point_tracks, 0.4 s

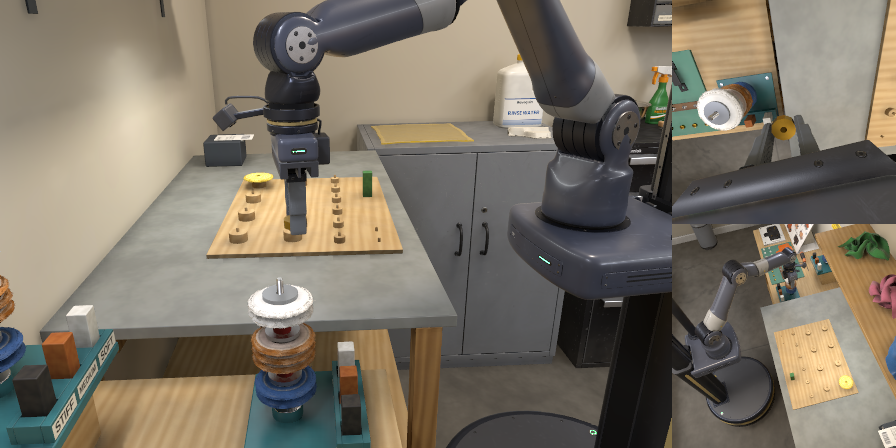R -53 -6 713, 1 93 36, -20 -35 91, 31. Base. Camera 1302, -2 -93 -36
0: (291.5, 129.5, 0.670)
1: (297.7, 225.7, 0.690)
2: (292.8, 212.5, 0.737)
base: (0.000, 0.000, 0.000)

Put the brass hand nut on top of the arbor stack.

0: (295.3, 138.0, 0.603)
1: (302.8, 239.1, 0.637)
2: (296.9, 233.3, 0.655)
